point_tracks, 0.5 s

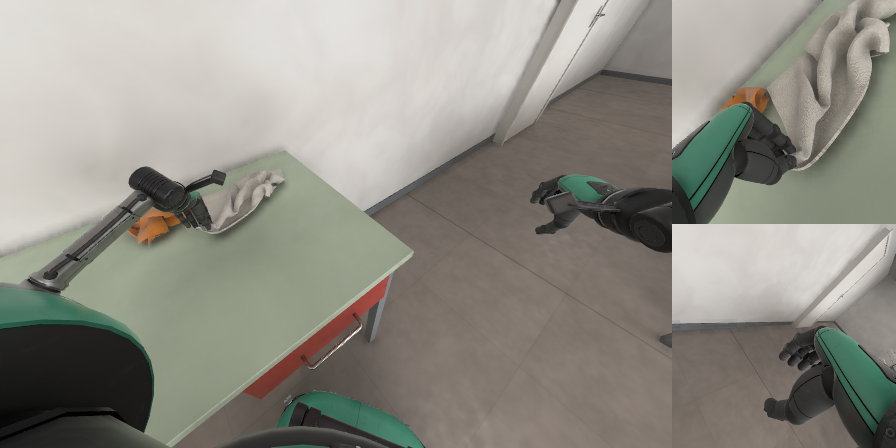R 418 -21 457, 13 40 91, 26 -90 36, 54, tips 15 13 124, 21 81 126, 4 81 125, -12 82 121, -28 83 109. L -358 -3 622, 4 69 72, 49 62 -62, 0, tips 15 -37 124, 21 -51 126, 3 -49 127, -13 -47 122, -28 -49 109. Base. Head 17 40. Camera 1297, -4 -68 -73
0: (594.1, 178.6, 0.348)
1: (541.3, 229.2, 0.443)
2: (538.6, 197.3, 0.470)
3: (0.015, 0.013, 0.124)
4: (0.021, 0.081, 0.126)
5: (0.004, 0.081, 0.125)
6: (-0.012, 0.082, 0.121)
7: (-0.028, 0.083, 0.109)
10: (183.1, 187.2, 0.535)
11: (206.3, 224.3, 0.615)
12: (205.4, 219.9, 0.628)
13: (0.015, -0.037, 0.124)
14: (0.021, -0.051, 0.126)
15: (0.003, -0.049, 0.127)
16: (-0.013, -0.047, 0.122)
17: (-0.028, -0.049, 0.109)
base: (0.000, 0.000, 0.000)
head: (0.300, 0.699)

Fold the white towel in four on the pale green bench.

0: (593.9, 178.7, 0.348)
1: (541.3, 229.3, 0.444)
2: (538.6, 197.3, 0.470)
4: (0.021, 0.082, 0.126)
5: (0.004, 0.082, 0.126)
7: (-0.028, 0.084, 0.109)
10: (166.7, 204.8, 0.493)
11: (193.2, 242.4, 0.573)
12: (193.6, 236.9, 0.586)
13: (0.022, -0.080, 0.099)
14: (0.019, -0.026, 0.113)
15: (0.006, -0.034, 0.118)
